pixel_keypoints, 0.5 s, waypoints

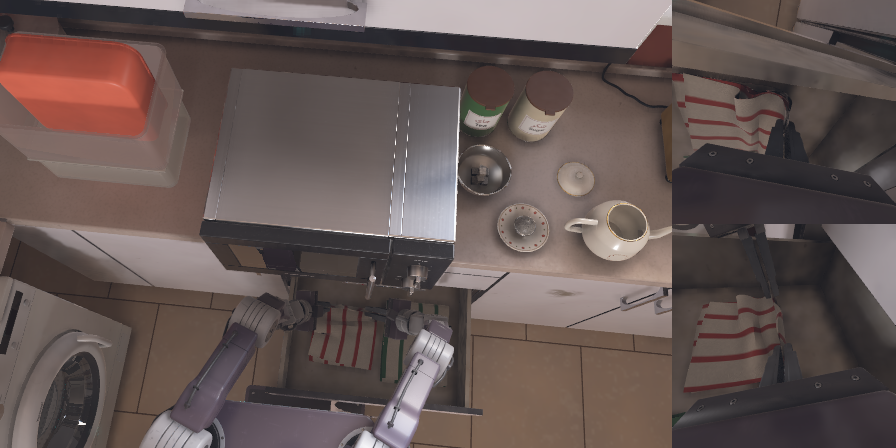R 104 266 1674, -61 -4 79, 13 -99 5, 5. L -33 252 1677, 42 5 90, 5 -100 4, 5. Camera 2122, 0 -32 -95

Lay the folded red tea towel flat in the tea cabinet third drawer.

R560637503533630505534623504 L471625504488615505488623505
